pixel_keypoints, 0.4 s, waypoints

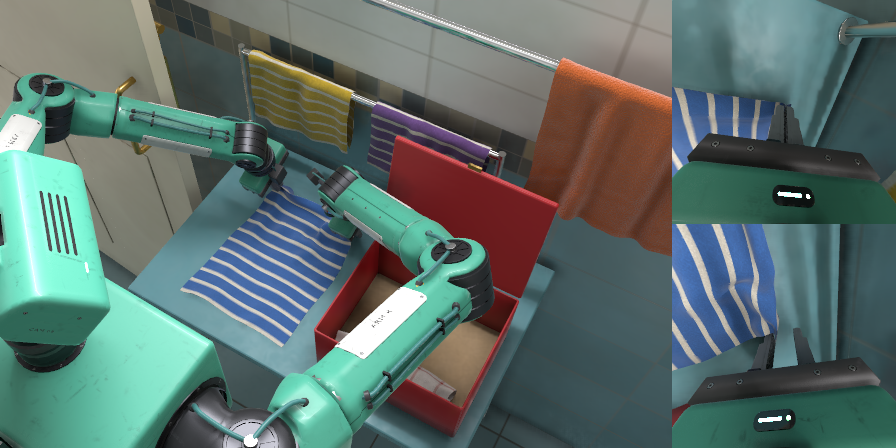R 53 2 1573, 19 31 93, 50 -85 17, 28. L -131 -87 1641, 19 31 93, 49 -85 19, 2. Base. Camera 1328, -1 -57 -82

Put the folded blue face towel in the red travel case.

R511465483510522478524489484 L420398484438427487423459477 B500500500
